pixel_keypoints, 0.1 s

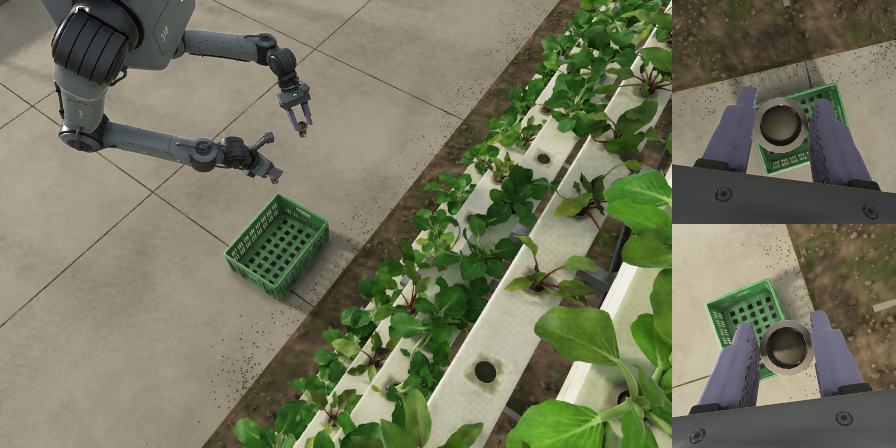R -197 -173 1425, 40 11 91, 70 60 -38, 40. L -113 -336 1519, 25 79 55, -86 44 -24, 41. Base. Camera 2096, -3 -51 -86

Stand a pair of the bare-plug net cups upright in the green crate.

R415403499432411498442424501 L455298500459355500472345499 B449518559
